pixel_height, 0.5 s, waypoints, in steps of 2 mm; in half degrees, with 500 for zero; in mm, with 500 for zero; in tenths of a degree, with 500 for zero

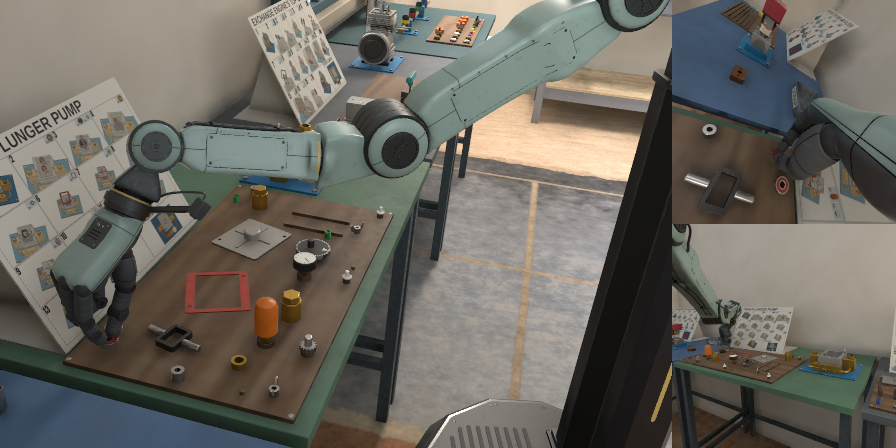R -285 612 781, 0 100 0, -59 0 -81, 0, tips 20 46 147, 22 68 149, 8 54 79, -14 51 70. Base. Camera 1458, 3 48 88, 100 -6 0

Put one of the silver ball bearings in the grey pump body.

R104327424500500500500t502517494i503484494m500500498r500500498 B500500500
